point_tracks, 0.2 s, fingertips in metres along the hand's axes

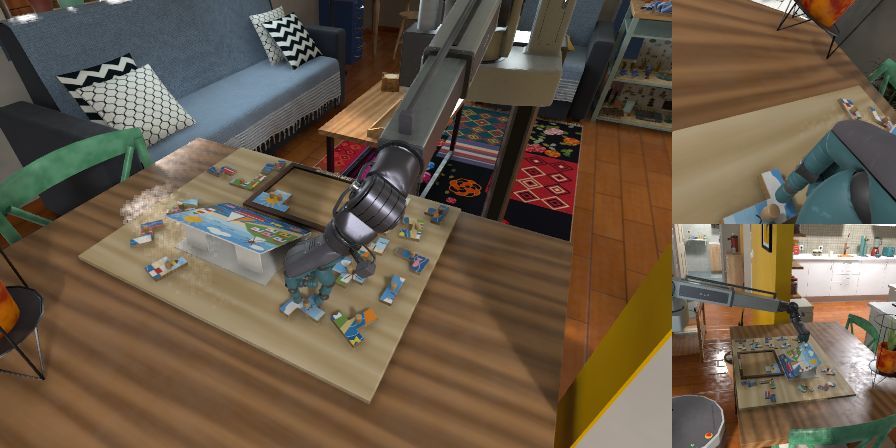R -51 133 717, 0 78 62, -100 -3 3, 7, tips 15 29 122, 15 66 123, 6 36 87, -9 31 78, -19 32 70. Base. Camera 596, 0 -78 -63
0: (303.6, 247.4, 0.643)
1: (314.2, 297.4, 0.717)
2: (299.2, 296.8, 0.718)
3 thumb: (0.015, 0.029, 0.122)
4 index: (0.015, 0.066, 0.123)
5 middle: (0.006, 0.036, 0.087)
6 ring: (-0.009, 0.031, 0.078)
7 little: (-0.019, 0.032, 0.070)
base: (0.000, 0.000, 0.000)

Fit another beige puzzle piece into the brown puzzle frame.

0: (304.0, 249.1, 0.645)
1: (314.7, 298.8, 0.719)
2: (299.5, 298.3, 0.720)
6 ring: (-0.008, 0.031, 0.078)
7 little: (-0.018, 0.032, 0.071)
